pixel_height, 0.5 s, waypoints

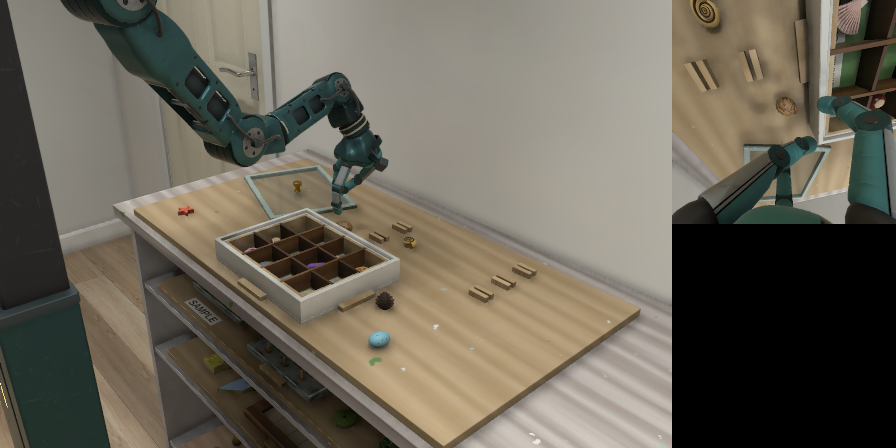R 25 597 1311, -14 99 -1, -99 -14 2, 76, tips 0 35 135, 45 26 152, -45 26 152. Base. Camera 694, 0 45 90, 100 1 0

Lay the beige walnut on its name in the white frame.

R350220047502508500501t500500500i500500500m500500500 B500500500
